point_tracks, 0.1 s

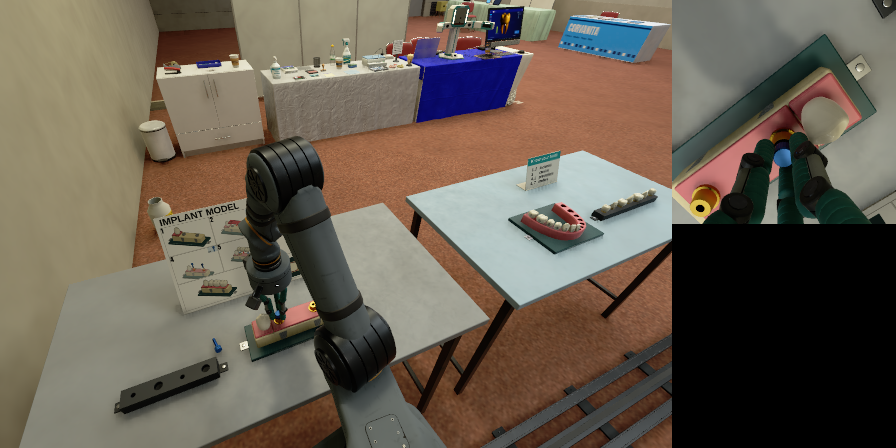R -156 239 831, 0 77 64, -88 30 -36, 17. Base. Camera 814, 0 -77 -64
0: (271.2, 282.8, 0.755)
1: (283.4, 309.0, 0.837)
2: (270.5, 314.5, 0.824)
base: (0.000, 0.000, 0.000)

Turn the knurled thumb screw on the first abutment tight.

0: (270.8, 282.7, 0.754)
1: (282.8, 311.4, 0.831)
2: (271.1, 312.0, 0.830)
